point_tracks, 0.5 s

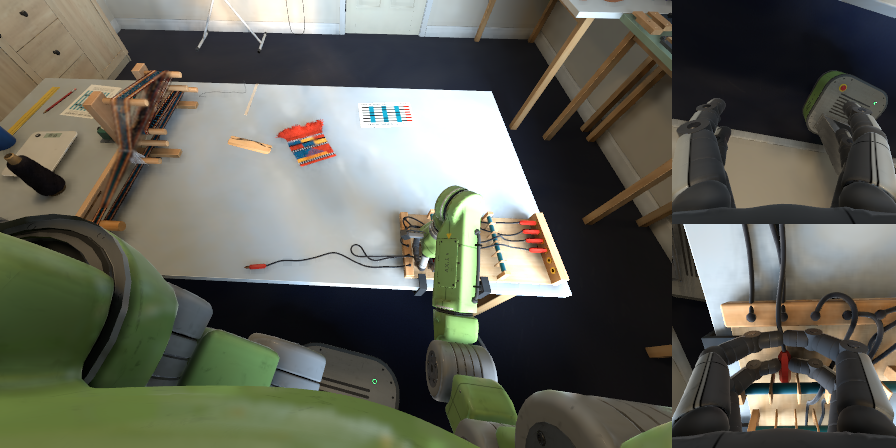R 244 95 775, -4 51 86, 5 -86 51, 0, tips 18 -6 129, 18 6 129, -18 12 132, -18 -11 132. L -470 237 614, 0 51 86, 99 -13 7, 126, tips 18 74 147, 18 -74 147, -18 -74 147, -18 74 147. Base. Camera 1470, 0 -51 -86
0: (435.4, 236.5, 0.672)
1: (420.9, 259.4, 0.770)
2: (420.1, 253.0, 0.780)
3: (0.018, -0.006, 0.129)
4: (0.018, 0.006, 0.129)
5: (-0.018, 0.012, 0.132)
6: (-0.018, -0.011, 0.132)
10: (85.3, 316.4, 0.511)
11: (160.8, 322.8, 0.620)
12: (93.2, 332.8, 0.609)
13: (0.018, 0.074, 0.147)
14: (0.018, -0.074, 0.147)
15: (-0.018, -0.074, 0.147)
16: (-0.018, 0.074, 0.147)
base: (0.000, 0.000, 0.000)

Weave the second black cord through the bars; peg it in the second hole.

0: (436.2, 237.3, 0.675)
1: (423.7, 263.6, 0.767)
2: (422.0, 250.2, 0.788)
3: (0.018, -0.020, 0.131)
4: (0.018, 0.019, 0.131)
5: (-0.018, 0.019, 0.131)
6: (-0.018, -0.020, 0.131)
10: (85.3, 316.4, 0.511)
11: (160.7, 322.8, 0.620)
12: (93.2, 332.8, 0.609)
